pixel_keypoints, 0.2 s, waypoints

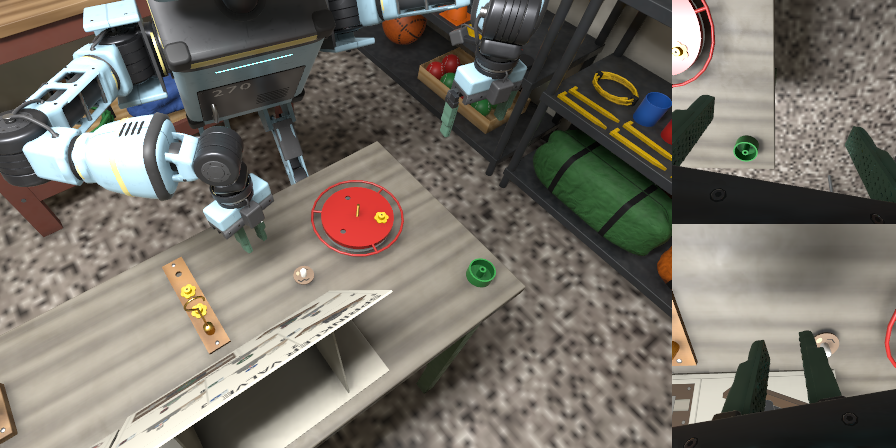R -155 30 851, 12 65 75, 67 -62 42, 26. L 260 -195 851, -2 56 83, 92 -31 23, 110. Base. Camera 833, 1 -56 -83

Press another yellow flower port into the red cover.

R371474494382550495401527494 L655265500
